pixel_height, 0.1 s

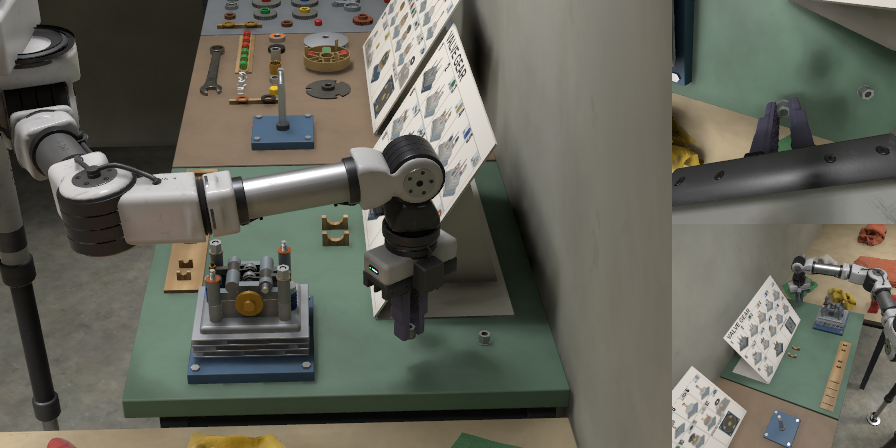R 84 831 1139, 1 100 -1, 81 0 58, 13. Base. Camera 890, -1 51 86, 100 1 0

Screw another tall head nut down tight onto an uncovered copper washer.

R384296092500475501487 B500500500
